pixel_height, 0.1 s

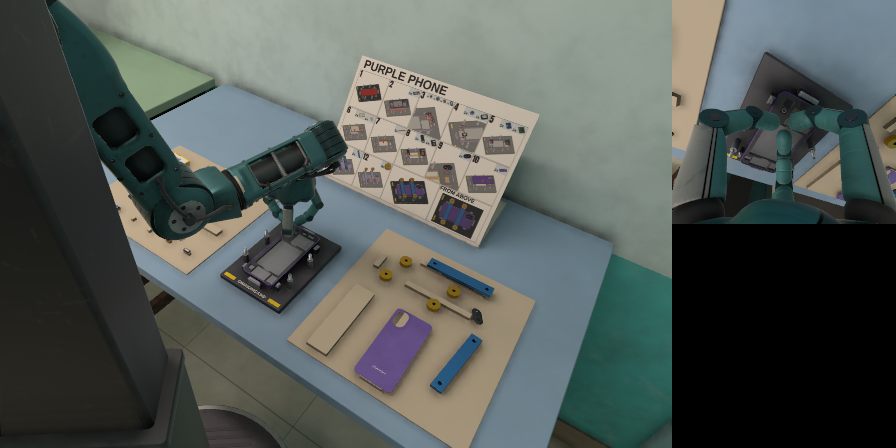R -53 669 705, 0 100 1, 83 0 -56, 12, tips 0 -14 136, 13 7 137, -12 7 137. Base. Camera 719, 4 68 73, 100 -6 0

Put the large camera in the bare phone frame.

R289223050500500500501t500498500i501501500m498501500 B500500500
